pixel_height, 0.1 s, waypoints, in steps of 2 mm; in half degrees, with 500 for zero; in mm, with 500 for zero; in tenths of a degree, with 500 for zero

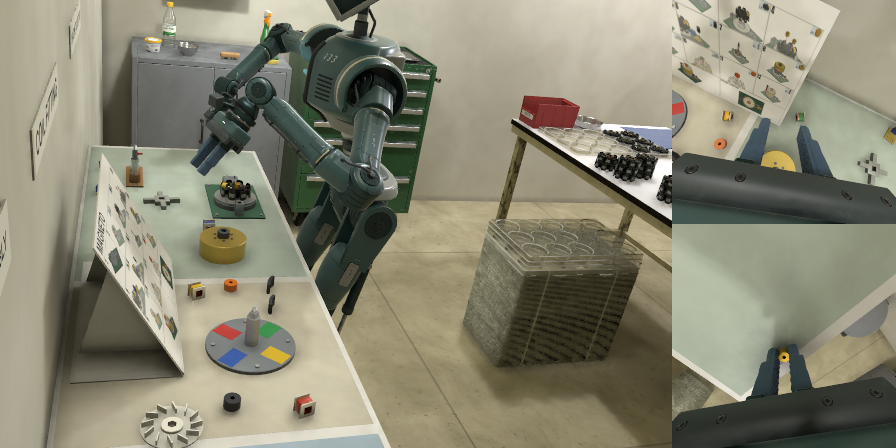R -275 783 2148, 1 100 1, -97 1 25, 14. L -225 556 1399, -54 78 -30, -50 -1 87, 36. Base. Camera 1649, 6 42 90, 99 -14 0

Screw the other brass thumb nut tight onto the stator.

R222142444500489500486 L199165546499501500500 B500499500
